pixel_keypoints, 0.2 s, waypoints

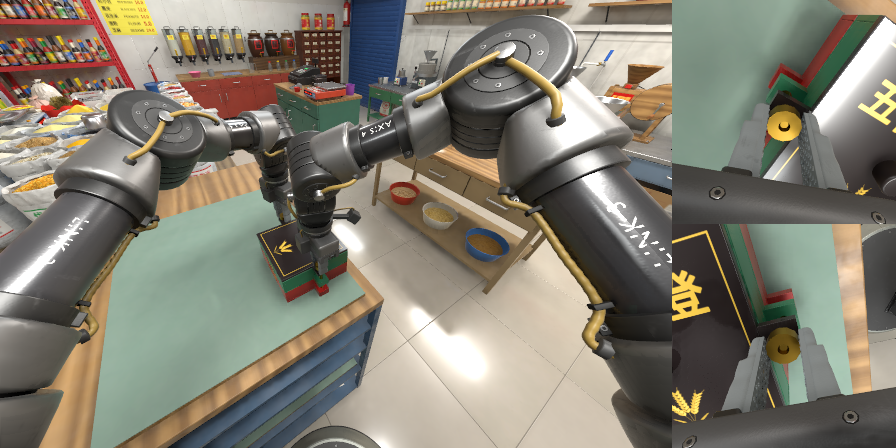R -41 100 551, 0 75 66, 52 56 -64, 25. L -163 -27 696, 0 75 66, 78 42 -47, 25. Base. Camera 573, 0 -75 -66

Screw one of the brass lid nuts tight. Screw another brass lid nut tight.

R480505501483550500483568501 L440435499449491497446480502 B500500500
